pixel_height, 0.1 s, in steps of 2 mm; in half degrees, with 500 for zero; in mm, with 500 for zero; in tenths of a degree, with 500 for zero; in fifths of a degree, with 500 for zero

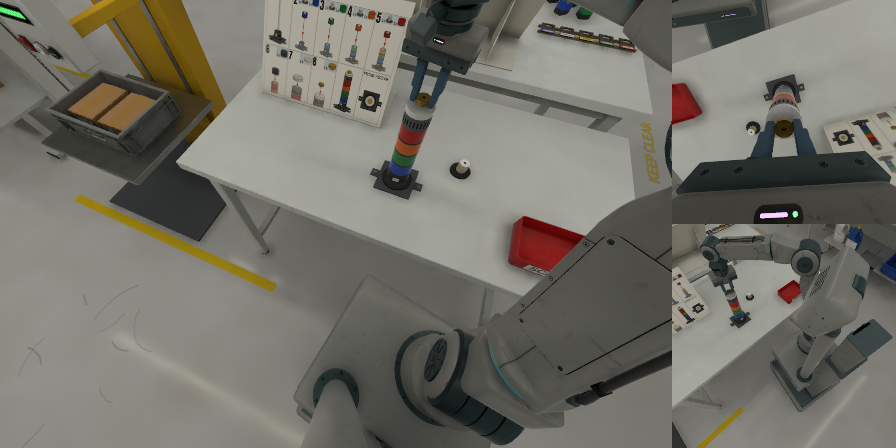R 165 326 436, 0 100 0, -82 0 57, 26. Base. Head 33 63. Camera 1364, 0 89 46, 100 0 0

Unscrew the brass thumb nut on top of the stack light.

R423096519500465501492
